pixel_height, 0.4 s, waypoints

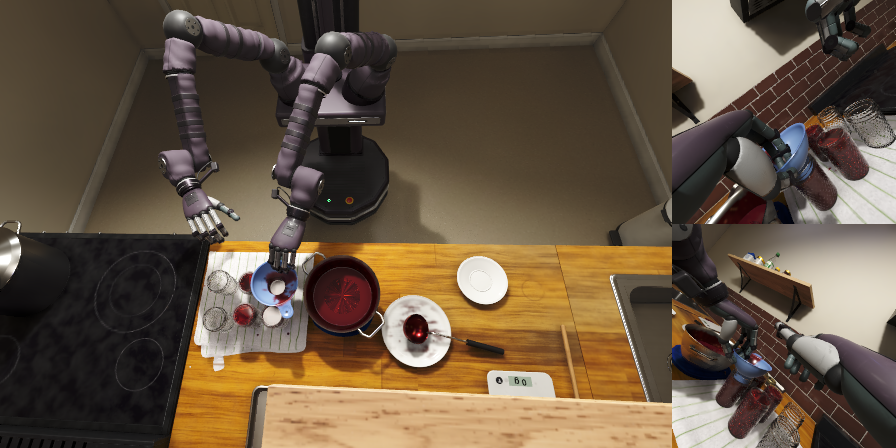R -370 818 328, 37 74 -56, 40 -67 -62, 0, tips 71 108 89, 22 80 119, 5 84 127, -13 77 120, -31 68 103. L -218 864 251, -20 85 -49, 33 53 78, 0, tips 16 -34 139, 21 -49 141, 4 -47 139, -12 -48 136, -27 -46 121. Camera 1003, -6 92 39, 100 7 0

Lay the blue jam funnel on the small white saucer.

R225234185500500500501t500500500i500500500m500500500r500500500l500500499 L275258194t501487496i499510496m500502499r500502499l500500500
